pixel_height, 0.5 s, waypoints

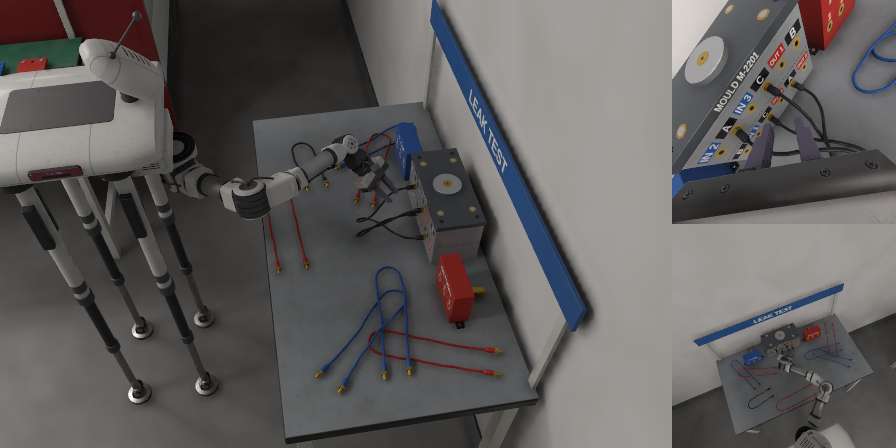R 150 1459 1351, 65 72 -23, -54 23 -81, 29. Base. Camera 1621, -1 76 64, 100 2 0

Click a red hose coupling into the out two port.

R376168163491569516500 B500500500
